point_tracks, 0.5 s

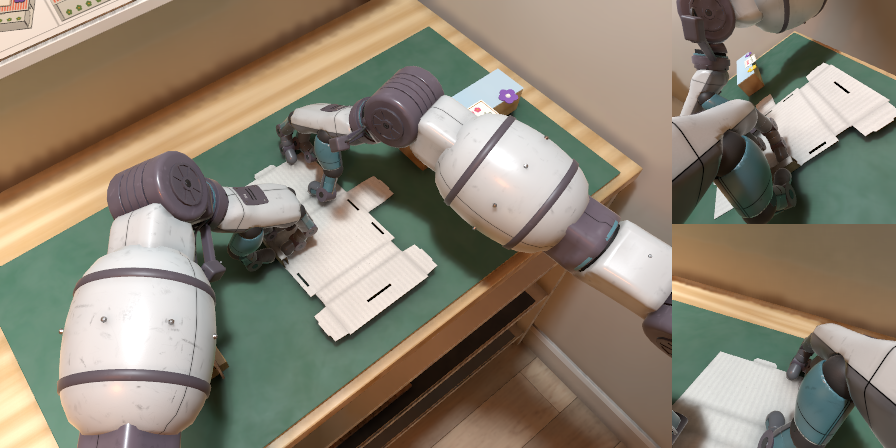R -55 -81 966, -27 66 70, -59 -69 42, 34, tips 30 17 133, 25 89 135, 9 54 93. L -88 42 870, 2 54 84, -79 52 -32, 0, tips 25 -44 134, 31 -71 137, 9 -54 86. Base. Camera 1579, -2 -54 -84
0: (320.1, 115.9, 0.882)
1: (310.7, 184.7, 0.954)
2: (292.0, 162.9, 0.977)
3: (0.030, 0.017, 0.133)
4: (0.025, 0.089, 0.135)
5: (0.009, 0.054, 0.093)
10: (265.6, 205.2, 0.769)
11: (269.4, 254.9, 0.867)
12: (280.6, 247.7, 0.873)
13: (0.025, -0.044, 0.134)
14: (0.031, -0.071, 0.137)
15: (0.009, -0.054, 0.086)
base: (0.000, 0.000, 0.000)

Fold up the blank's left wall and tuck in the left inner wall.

0: (320.8, 122.0, 0.891)
1: (312.3, 190.4, 0.962)
2: (292.4, 167.1, 0.987)
3: (0.028, 0.014, 0.133)
4: (0.024, 0.092, 0.136)
10: (262.9, 196.4, 0.752)
11: (263.4, 250.5, 0.848)
12: (282.1, 238.6, 0.858)
13: (0.025, -0.032, 0.134)
14: (0.029, -0.082, 0.136)
15: (0.009, -0.054, 0.090)
